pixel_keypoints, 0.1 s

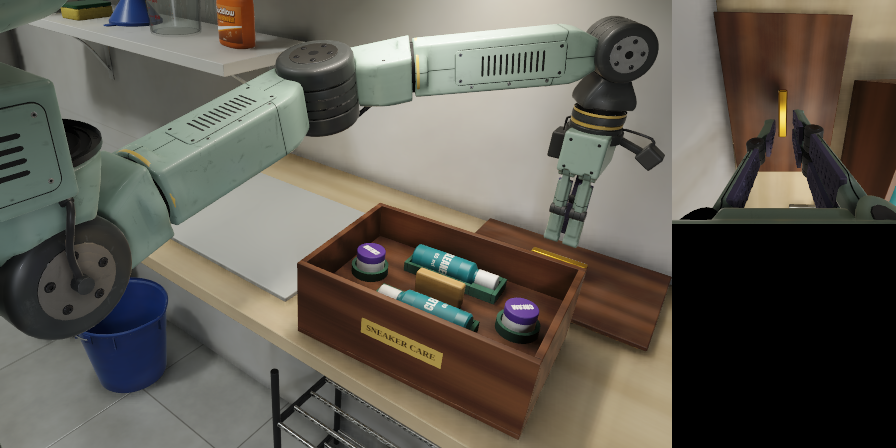R 328 4 763, -4 87 49, -59 38 -72, 22. Base. Camera 462, 3 -87 -49

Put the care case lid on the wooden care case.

R750389502732498502724515503 B500500500
